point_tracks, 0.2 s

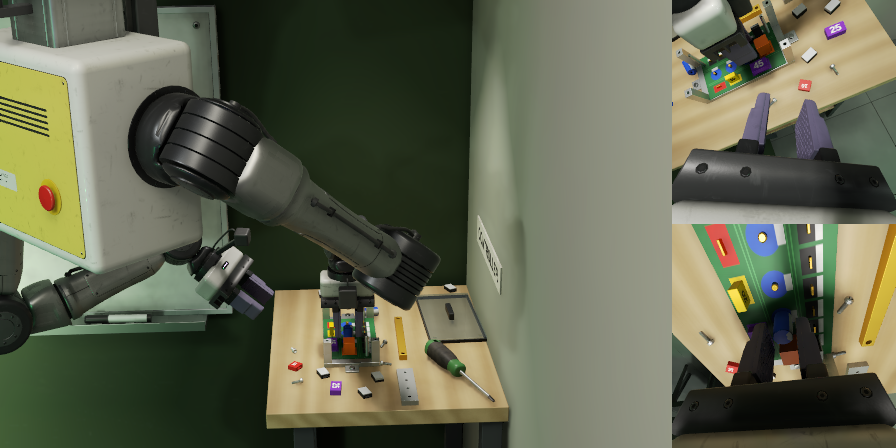R 22 186 1941, 2 94 34, 100 -2 0, 25. L -135 137 1880, 79 61 8, -41 63 -66, 29. Base. Camera 884, -2 -94 -34
0: (345.9, 264.6, 1.900)
1: (334.5, 326.4, 1.941)
2: (359.6, 325.8, 1.941)
10: (202.9, 259.9, 1.871)
11: (251.3, 310.9, 1.864)
12: (264.3, 291.9, 1.897)
base: (0.000, 0.000, 0.000)

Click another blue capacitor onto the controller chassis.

0: (345.7, 259.3, 1.896)
1: (334.6, 321.3, 1.937)
2: (359.8, 320.6, 1.938)
10: (205.2, 258.5, 1.875)
11: (251.9, 311.2, 1.868)
12: (266.7, 290.4, 1.902)
